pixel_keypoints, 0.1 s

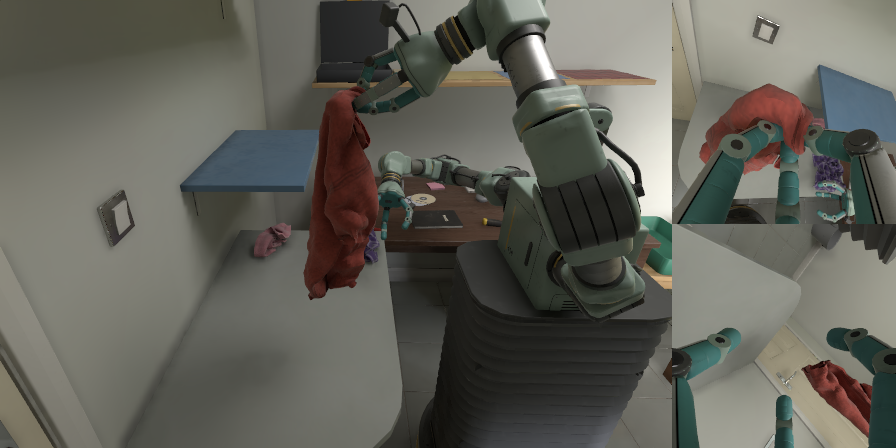R 149 9 1131, -14 85 -51, 7 -50 -86, 89, tips 0 -53 147, 45 26 147, -45 26 147. L 42 -194 631, -76 38 53, -31 -92 23, 6, tips 0 17 143, 9 2 147, -7 3 147. Base. Camera 1543, -2 -88 -48

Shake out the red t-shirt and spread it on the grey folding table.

R552453500545517503553488497t500500500i500500500m499500500 L579332616518369607526401602t500485492i465513472m534513472 B500500500
